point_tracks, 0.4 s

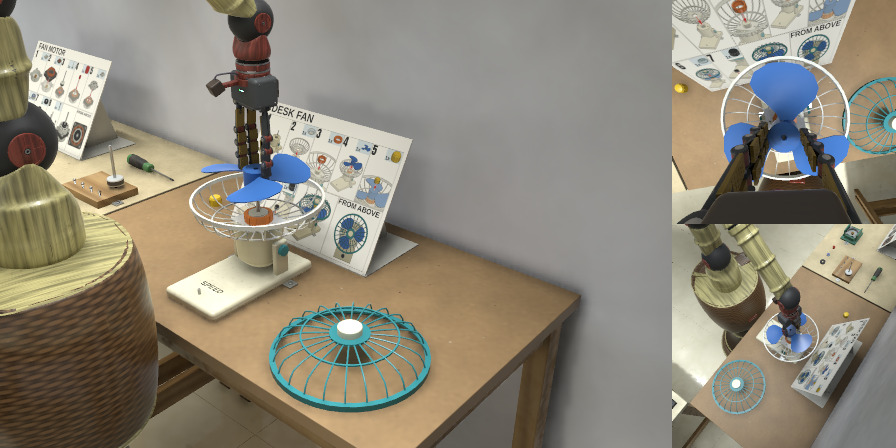R -156 -122 1424, -1 89 46, 62 37 -69, 50. Camera 779, 0 -89 -45
0: (253.5, 102.7, 1.369)
1: (246.6, 156.0, 1.448)
2: (265.8, 166.9, 1.400)

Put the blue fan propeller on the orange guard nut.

0: (253.4, 107.6, 1.372)
1: (249.2, 161.2, 1.449)
2: (263.1, 170.9, 1.406)
